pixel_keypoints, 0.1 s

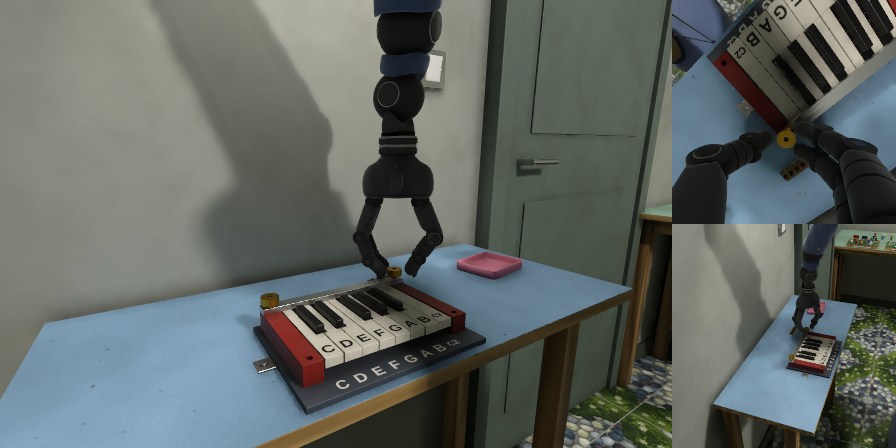R 101 65 576, 2 98 20, -97 -3 26, 27, tips 0 -25 176, 15 24 178, -15 24 178. Base. Camera 1047, -1 -98 -20

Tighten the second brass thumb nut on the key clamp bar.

R560449500574554515544556486t500500500i500500500m500501500 B500500500
